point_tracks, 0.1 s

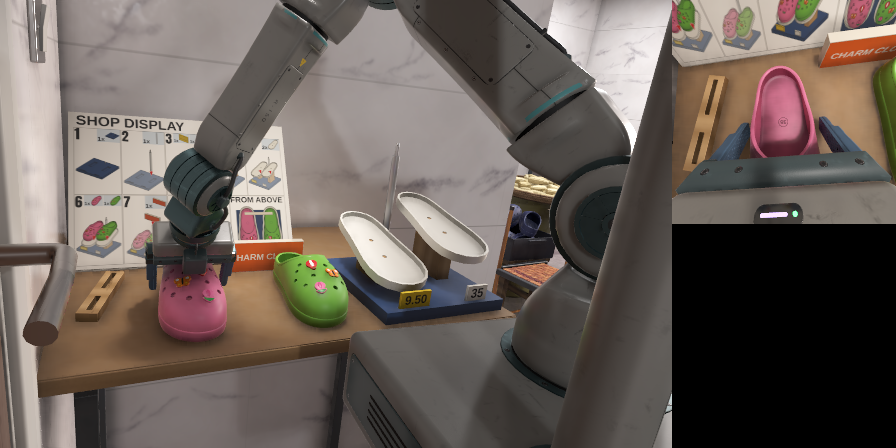R -239 89 774, -28 64 71, 93 -1 37, 99. Camera 1159, 11 -96 -27
0: (193.3, 231.4, 0.688)
1: (148.8, 279.8, 0.752)
2: (225.2, 276.1, 0.796)

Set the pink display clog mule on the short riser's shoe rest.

0: (193.5, 231.0, 0.689)
1: (162.2, 279.1, 0.759)
2: (212.8, 276.8, 0.789)
